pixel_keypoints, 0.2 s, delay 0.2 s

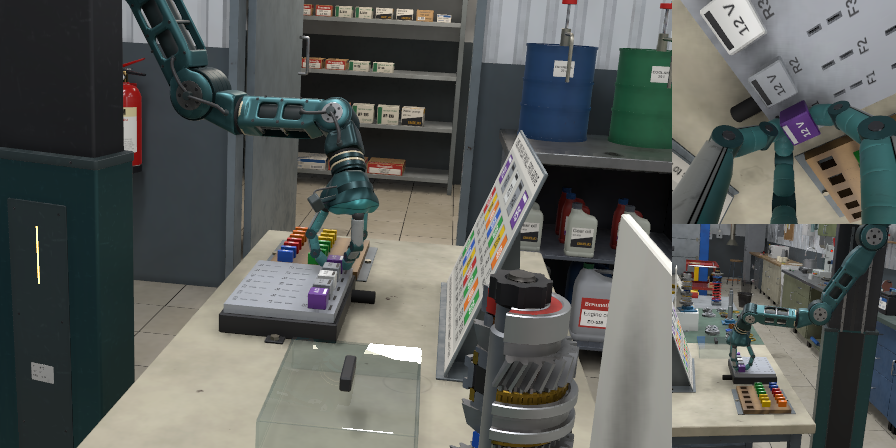R 16 64 1440, -6 96 28, -38 -28 88, 14, tips 0 -5 151, 30 18 151, -5 3 151. Base. Camera 480, 5 -97 -25

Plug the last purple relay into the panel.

R513453500515562493501546507t500489502i512507499m489506501 B500500500
